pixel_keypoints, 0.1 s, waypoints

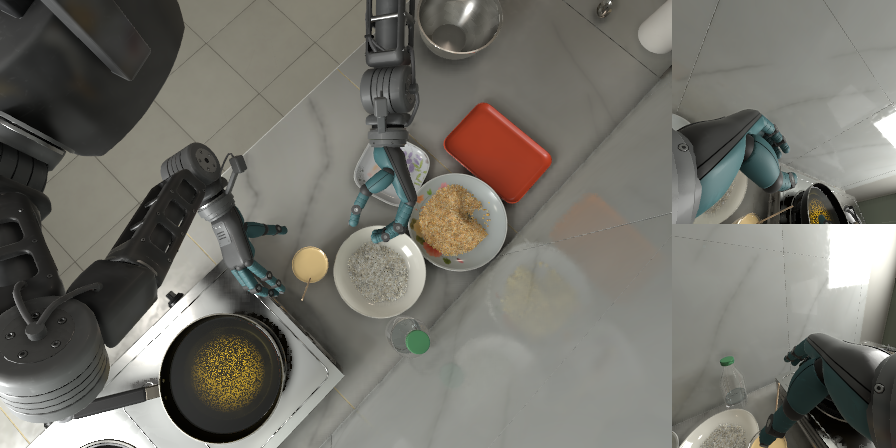R -105 66 770, 66 33 68, -3 91 -42, 96, tips 15 -13 123, 21 103 125, 4 107 125, -12 107 121. L 51 6 686, -59 79 17, -80 -58 -11, 31, tips 15 -24 124, 21 -70 125, 4 -70 125, -12 -70 122. Base. Camera 1062, 0 -17 -99

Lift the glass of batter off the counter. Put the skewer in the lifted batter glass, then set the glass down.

done
